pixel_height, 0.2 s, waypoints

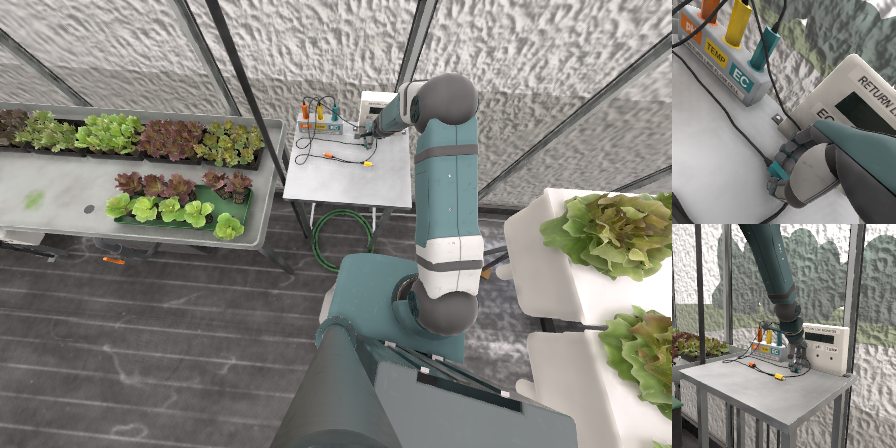R 134 754 650, -5 100 -6, 0 6 100, 21, tips 16 32 123, 24 68 125, 6 67 124. Camera 773, 0 93 36, 100 0 0

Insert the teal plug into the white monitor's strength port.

R367144017500500500505t499495502i500499500m500500502
